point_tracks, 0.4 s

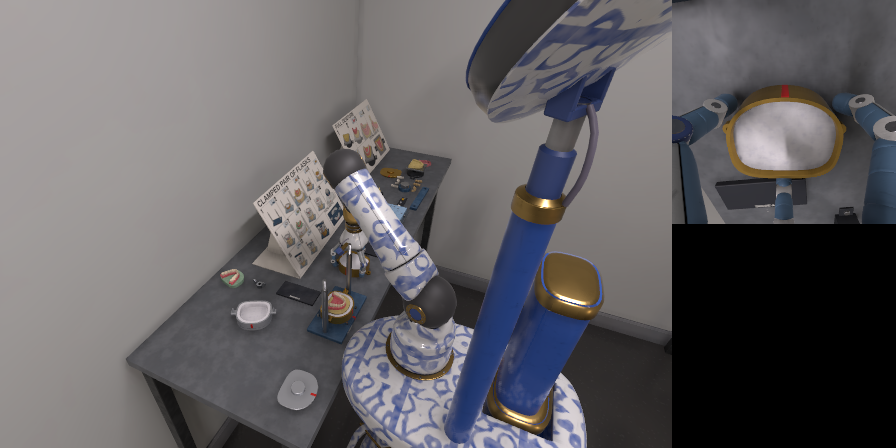R 58 136 1329, -1 82 58, -47 -51 72, 101, tips 0 -57 147, 51 30 147, -51 30 147. Base. Camera 902, 0 -82 -58
0: (353.0, 234.7, 1.260)
1: (361.0, 273.2, 1.286)
2: (343.2, 252.7, 1.373)
3: (0.000, -0.057, 0.147)
4: (0.051, 0.030, 0.147)
5: (-0.051, 0.030, 0.147)
base: (0.000, 0.000, 0.000)

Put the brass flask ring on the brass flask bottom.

0: (352.9, 234.7, 1.260)
1: (358.9, 270.9, 1.295)
2: (344.9, 254.7, 1.364)
3: (0.000, -0.029, 0.143)
4: (0.011, 0.008, 0.137)
5: (-0.011, 0.006, 0.137)
